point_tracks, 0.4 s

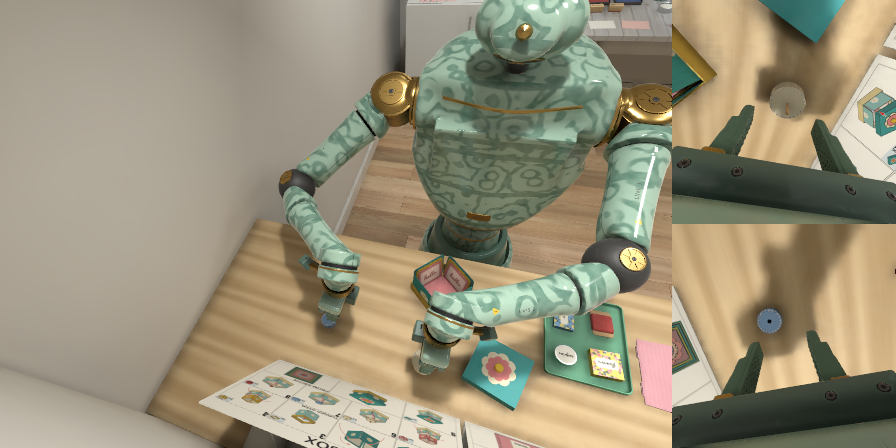R 1 196 848, -2 56 83, 36 -77 53, 52. L 196 272 755, 2 58 81, -30 78 -55, 68. Base. Camera 859, -14 -60 -78
0: (337.0, 283.7, 0.749)
1: (330.1, 318.2, 0.829)
2: (340.8, 291.4, 0.867)
10: (439.0, 331.4, 0.658)
11: (423.5, 370.8, 0.731)
12: (430.0, 330.7, 0.780)
base: (0.000, 0.000, 0.000)

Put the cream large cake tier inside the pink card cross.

0: (329.4, 287.5, 0.753)
1: (323.0, 321.8, 0.833)
2: (332.5, 294.6, 0.872)
10: (439.1, 331.1, 0.658)
11: (423.6, 370.6, 0.731)
12: (430.1, 330.4, 0.780)
